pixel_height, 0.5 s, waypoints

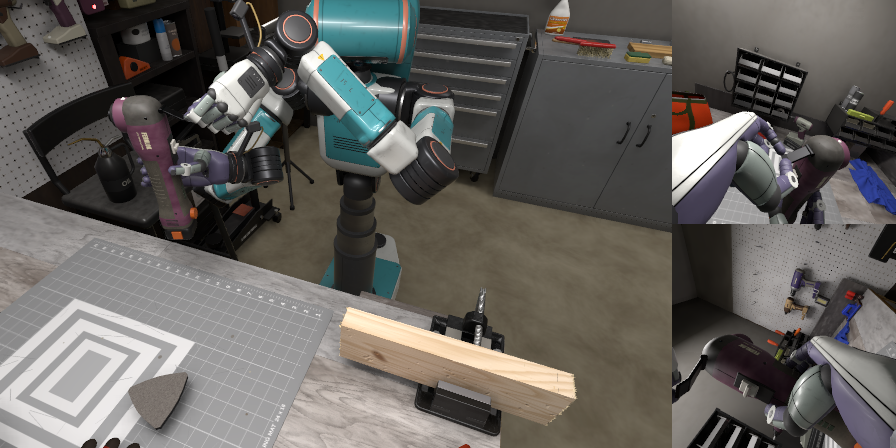R -300 363 580, -29 -34 -89, -95 -1 31, 44, tips 15 17 122, 20 79 123, 3 73 123, -13 73 119, -28 93 103. L -235 279 591, -83 55 -3, -1 3 100, 0, tips 19 -38 104, 19 -62 106, 7 -32 69, -8 -29 64, -17 -31 56. Camera 634, 1 64 76, 100 -1 0

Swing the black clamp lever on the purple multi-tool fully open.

R159164274500500500486t506534488i500486499m501485495r500498500l500500500 L185105377499499471500t502480485i503520485m500500500r499500499l501500501
